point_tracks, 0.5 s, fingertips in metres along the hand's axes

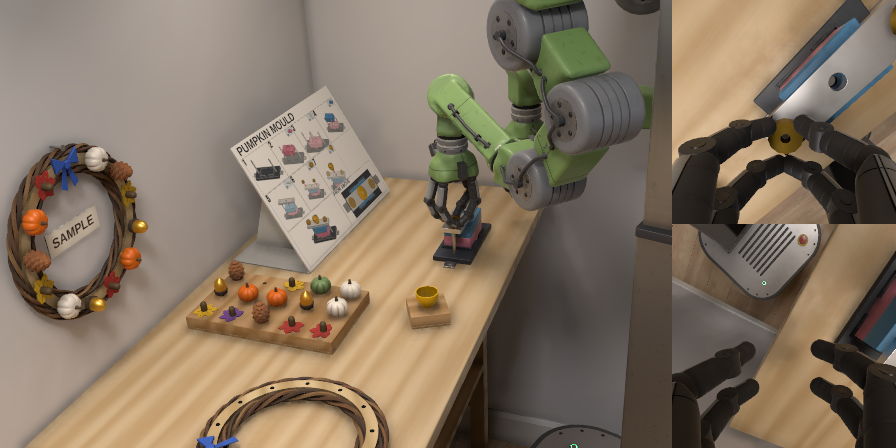R 400 -81 1695, 10 89 44, -99 13 -4, 46, tips 18 -31 147, 18 31 147, -18 31 146, -18 -31 147. L 237 -11 1611, 9 89 45, 94 -22 25, 13, tips 21 15 145, 18 -14 144, -18 -4 145, -18 5 145. Base. Camera 818, -9 -89 -44
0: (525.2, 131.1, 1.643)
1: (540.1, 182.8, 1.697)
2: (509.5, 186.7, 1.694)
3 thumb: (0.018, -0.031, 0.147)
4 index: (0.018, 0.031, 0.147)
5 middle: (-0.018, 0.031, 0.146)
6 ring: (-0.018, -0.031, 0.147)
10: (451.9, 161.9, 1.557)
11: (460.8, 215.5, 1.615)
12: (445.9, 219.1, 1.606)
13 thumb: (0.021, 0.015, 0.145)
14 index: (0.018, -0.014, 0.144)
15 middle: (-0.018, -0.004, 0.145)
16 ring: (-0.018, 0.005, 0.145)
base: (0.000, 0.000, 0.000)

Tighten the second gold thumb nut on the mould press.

0: (526.5, 131.2, 1.638)
1: (541.3, 183.0, 1.693)
2: (510.6, 186.9, 1.690)
10: (452.7, 164.4, 1.547)
11: (465.8, 218.4, 1.602)
12: (443.3, 221.7, 1.599)
13 thumb: (0.021, 0.021, 0.146)
14 index: (0.018, -0.021, 0.145)
15 middle: (-0.018, -0.007, 0.145)
16 ring: (-0.018, 0.008, 0.145)
base: (0.000, 0.000, 0.001)
